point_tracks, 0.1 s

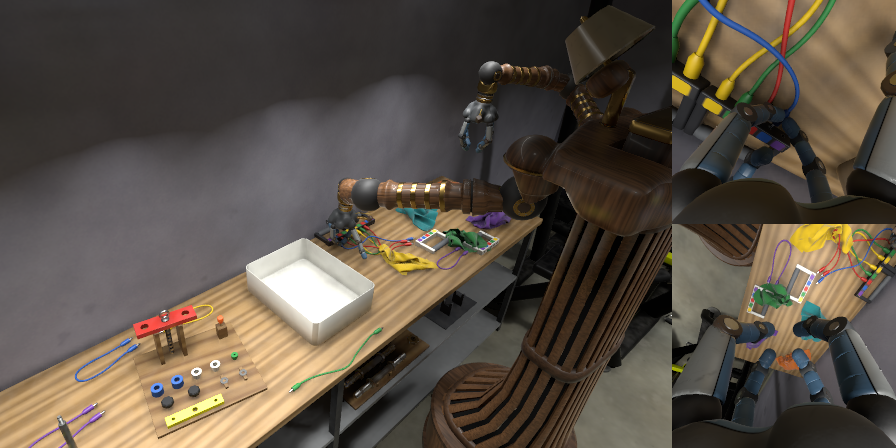R 546 -311 1795, -5 84 55, -41 -52 75, 44, tips 0 -32 178, 31 0 179, 0 31 178, -32 0 179. L 23 81 1994, -9 81 57, 64 49 -59, 163, tips 0 148 155, 12 0 176, 0 -34 132, -9 0 175. Base. Camera 1170, 5 -84 -54
0: (479.4, 115.4, 1.730)
1: (477.7, 147.8, 1.771)
2: (467.5, 141.6, 1.819)
3: (0.000, -0.032, 0.178)
4: (0.031, 0.000, 0.179)
5: (0.000, 0.031, 0.178)
6: (-0.032, 0.000, 0.179)
10: (342.8, 219.0, 1.926)
11: (354.0, 252.2, 1.941)
12: (327.0, 231.0, 2.048)
13: (0.000, 0.148, 0.155)
14: (0.012, 0.000, 0.176)
15: (0.000, -0.034, 0.132)
16: (-0.009, 0.000, 0.175)
base: (0.000, 0.000, 0.000)

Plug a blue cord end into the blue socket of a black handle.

0: (479.3, 115.4, 1.730)
1: (477.7, 147.8, 1.771)
2: (467.5, 141.6, 1.819)
10: (342.4, 218.9, 1.928)
11: (353.5, 252.0, 1.942)
12: (326.6, 231.1, 2.051)
13: (0.000, 0.148, 0.154)
14: (0.009, 0.000, 0.174)
16: (-0.005, 0.000, 0.172)
